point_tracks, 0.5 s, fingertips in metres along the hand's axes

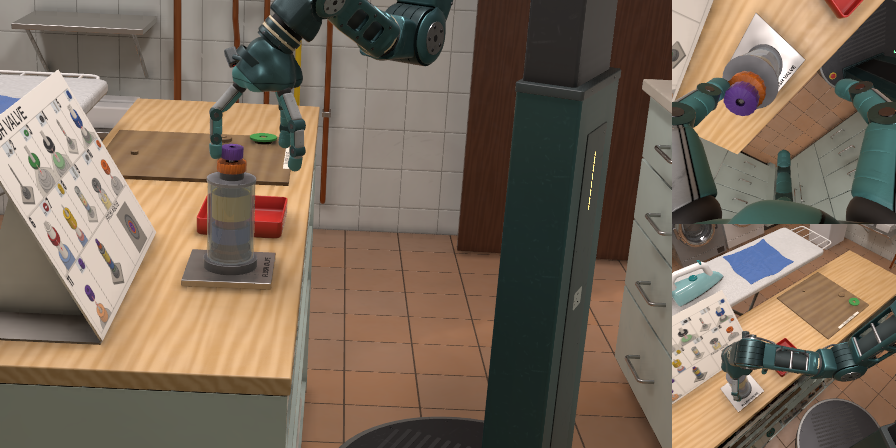R -102 -108 1625, -5 94 32, 99 -1 17, 121, tips 0 -71 152, 59 34 153, -59 34 153. Base. Camera 618, 4 -95 -32
0: (267.1, 66.5, 1.586)
1: (216.0, 148.3, 1.613)
2: (313.2, 148.5, 1.637)
3 thumb: (0.000, -0.071, 0.152)
4 index: (0.059, 0.034, 0.153)
5 middle: (-0.059, 0.034, 0.153)
base: (0.000, 0.000, 0.000)

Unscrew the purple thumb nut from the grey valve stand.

0: (239.6, 64.2, 1.579)
1: (189.5, 146.4, 1.606)
2: (286.0, 146.6, 1.629)
3 thumb: (0.000, -0.067, 0.152)
4 index: (0.060, 0.034, 0.153)
